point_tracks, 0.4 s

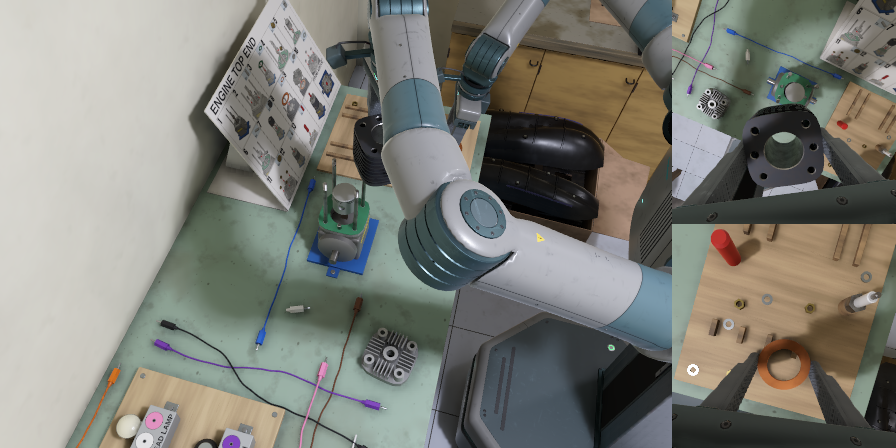R 262 -190 1459, -16 56 81, 15 -80 58, 74. L 82 -136 1049, 0 58 82, -29 -78 55, 95. Base. Camera 1924, 0 -58 -82
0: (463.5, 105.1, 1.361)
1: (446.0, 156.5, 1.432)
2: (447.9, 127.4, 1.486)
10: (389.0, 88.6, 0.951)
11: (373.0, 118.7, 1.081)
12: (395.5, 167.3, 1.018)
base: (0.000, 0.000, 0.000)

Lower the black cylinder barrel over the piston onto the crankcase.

0: (463.7, 105.2, 1.361)
1: (446.2, 155.1, 1.434)
2: (447.9, 129.0, 1.483)
10: (366.6, 84.9, 0.956)
11: (364.0, 116.3, 1.084)
12: (362.9, 162.1, 1.024)
